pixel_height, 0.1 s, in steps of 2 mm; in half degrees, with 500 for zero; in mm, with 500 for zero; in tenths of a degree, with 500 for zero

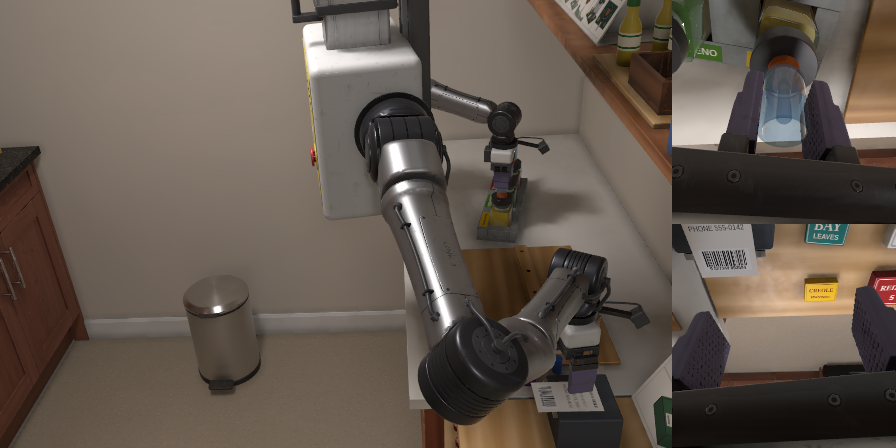R 315 795 895, 0 100 0, 8 0 -100, 94. L 371 855 1690, 0 100 1, -32 1 -95, 31. Base. Camera 1861, -4 49 87, 100 8 0

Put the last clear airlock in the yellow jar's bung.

L501182500500500500495 B500500500
